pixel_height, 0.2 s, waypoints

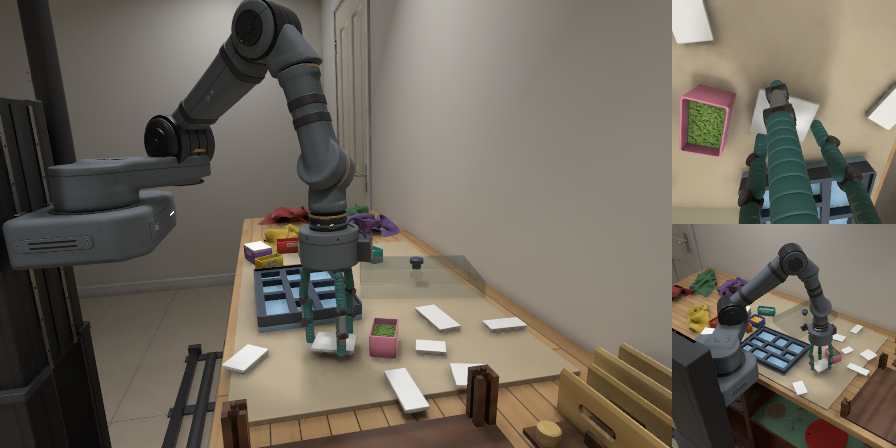R -16 357 655, 1 100 -1, -66 0 -75, 68. Base. Camera 396, -1 23 97, 100 3 0

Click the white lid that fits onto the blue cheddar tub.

R331314073500510500492 B500500500
